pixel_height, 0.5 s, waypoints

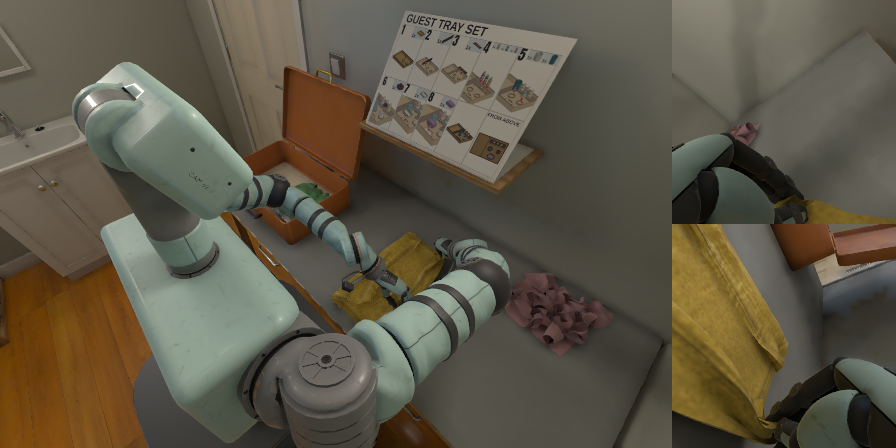R 289 791 602, 28 93 25, -47 -9 88, 0, tips 12 46 99, 19 44 105, 4 33 98. L 109 747 413, 11 98 -13, -93 15 34, 0, tips 15 -36 102, 18 -48 105, 8 -47 105. Base. Camera 836, -5 72 69, 100 7 0

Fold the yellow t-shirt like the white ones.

R443253043493500492500t506523483i497476486m500499500 L379292085500500500500t503471481i498524487m497512494 B500500500
